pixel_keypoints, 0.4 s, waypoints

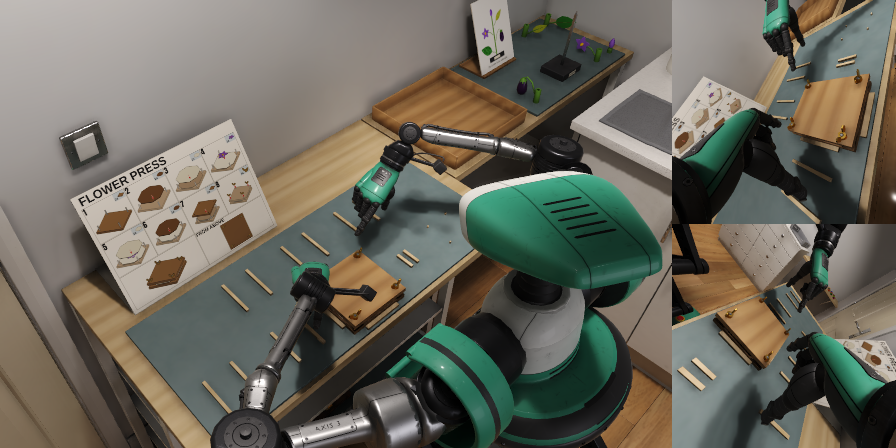R 85 -12 1484, -17 68 72, -57 52 -63, 72, tips 15 -12 123, 15 105 124, 6 44 74, -10 40 66, -22 39 60. L -40 158 1323, -7 61 79, 0 79 -61, 72, tips 15 12 123, 15 -105 124, 6 -43 74, -10 -40 66, -22 -39 60. Base. Camera 1173, 0 -70 -71

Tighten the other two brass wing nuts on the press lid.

R561418505558464501530475513t500500500i500500500m500500500r500500500l500500500 L461563485458632493455578486t500499500i500500500m500500500r500500500l500500500 B500500500
